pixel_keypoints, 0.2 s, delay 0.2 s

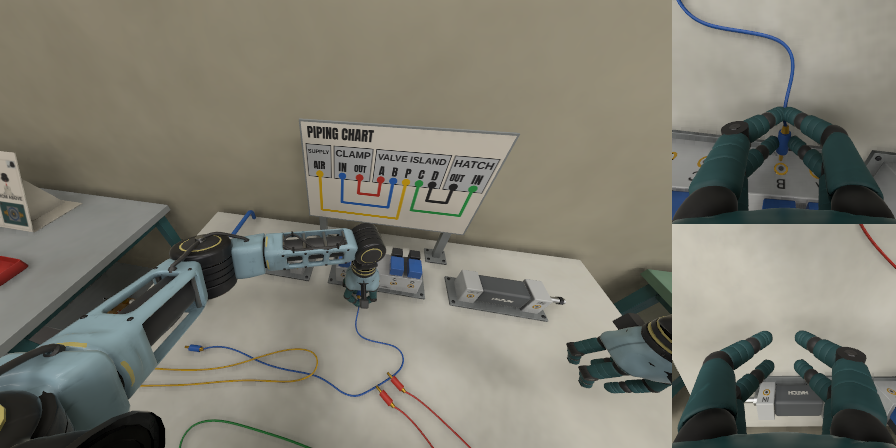R 465 268 404, 0 73 68, -98 -13 14, 22, tips 19 -19 131, 19 19 131, -19 19 131, -19 -19 131. L 66 203 625, 0 73 68, -100 -4 4, 0, tips 19 5 130, 19 -4 131, -19 -12 130, -19 12 131. Base. Head 11 43. Camera 630, 0 -73 -68

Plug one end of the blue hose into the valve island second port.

R820685500770723499740715501t500499500i500500500m500500500r500500500 L526563514518602508525603508t500474483i500538469m500537474r500463473 B500500500
